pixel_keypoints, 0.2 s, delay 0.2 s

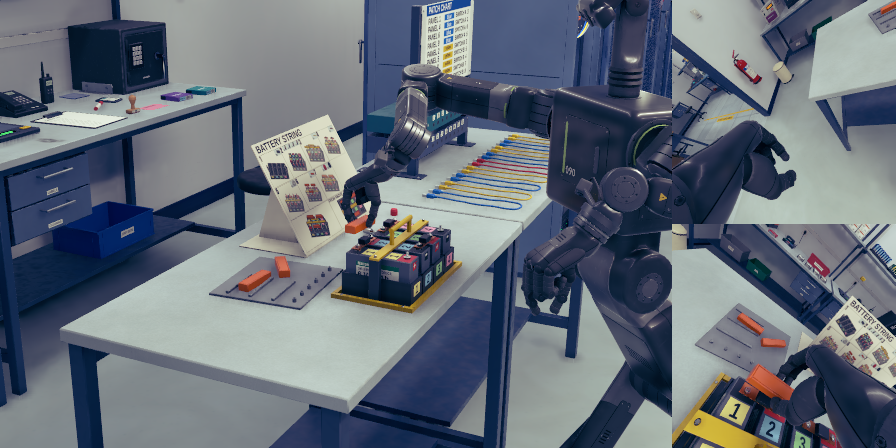R 56 -8 2062, -1 95 30, -88 -15 45, 20, tips 16 28 124, 23 63 125, 7 63 126, -10 43 56, -22 42 51. L 335 132 1492, 0 95 32, 99 -5 15, 6, tips 16 -32 124, 16 -62 126, 6 -43 74, -10 -40 66, -22 -39 59. Base. Camera 792, 0 -95 -31

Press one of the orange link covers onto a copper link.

R529424499533503501523501498t501522493i499491497m499488495r500500500l501500500 L713516500716621500697622500t500500500i500500500m500500500r500500500l500500499 B500500500
